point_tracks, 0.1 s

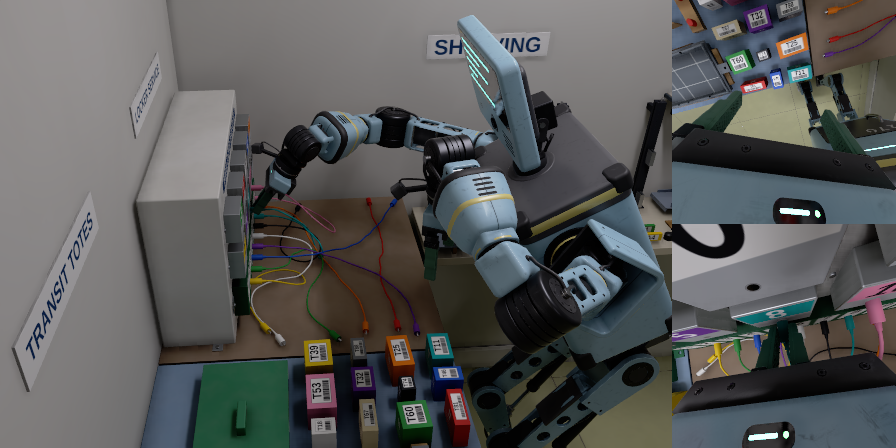R -199 -43 1699, -57 72 40, -7 -53 85, 14. L 195 60 1256, 1 84 54, 41 -49 77, 110. Base. Camera 1056, -1 -85 -53
0: (282.1, 170.5, 1.652)
1: (256.7, 209.3, 1.685)
2: (257.0, 202.7, 1.714)
10: (444.0, 199.7, 1.192)
11: (448.3, 237.1, 1.306)
12: (428.4, 273.8, 1.206)
base: (0.000, 0.000, 0.000)

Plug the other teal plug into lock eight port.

0: (279.3, 171.7, 1.654)
1: (252.6, 208.4, 1.692)
2: (252.8, 204.4, 1.709)
10: (443.0, 200.0, 1.192)
11: (447.4, 237.4, 1.306)
12: (427.5, 274.1, 1.206)
